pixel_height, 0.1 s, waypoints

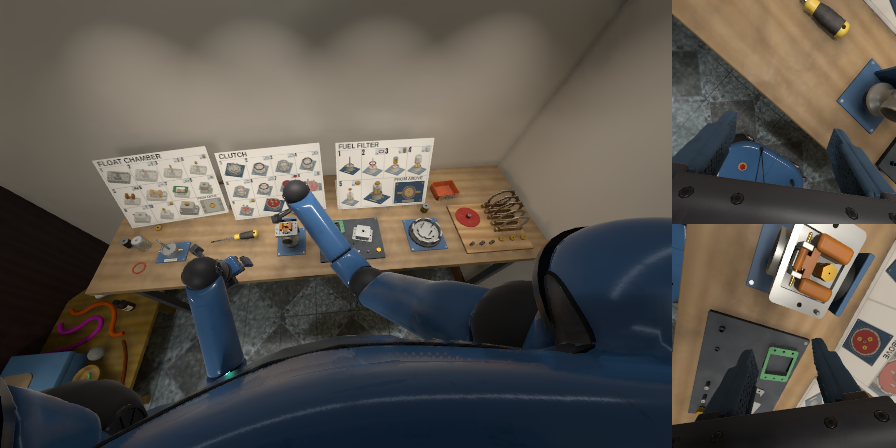R -107 703 457, 2 98 19, -61 -14 78, 57. L -325 690 258, -11 93 36, 80 -13 58, 94. Base. Camera 864, 0 84 54, 100 0 0

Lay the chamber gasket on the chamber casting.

R316220140512468492533 L234272174500500500500 B500500500
